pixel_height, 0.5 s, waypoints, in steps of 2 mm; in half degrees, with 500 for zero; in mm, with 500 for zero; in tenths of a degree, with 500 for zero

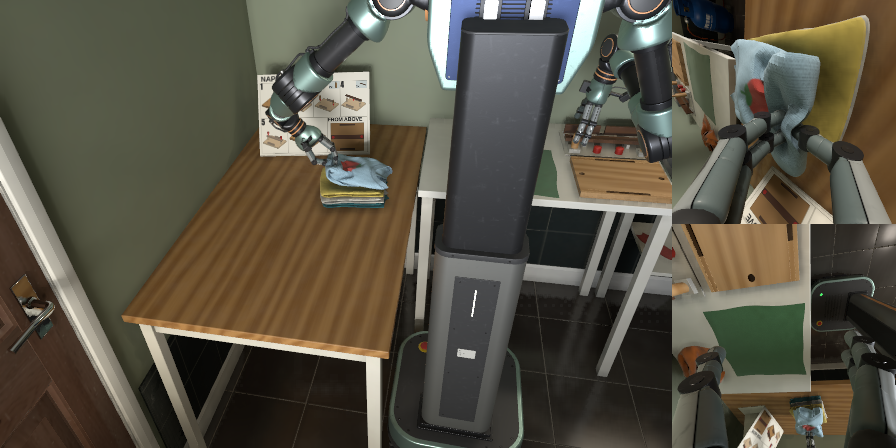R 667 698 1349, -17 98 11, -29 6 -96, 126, tips 0 -75 146, 12 74 147, -12 74 146. L -55 841 1464, 64 76 -1, -76 64 1, 0, tips 0 13 145, 12 -4 147, -12 -1 146. Base. Camera 1740, -3 60 80, 100 5 0

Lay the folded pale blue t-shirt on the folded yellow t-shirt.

R579125521t500500500i500500500m500500500 L328161446500500497500t500481490i500517491m500516491 B500500500
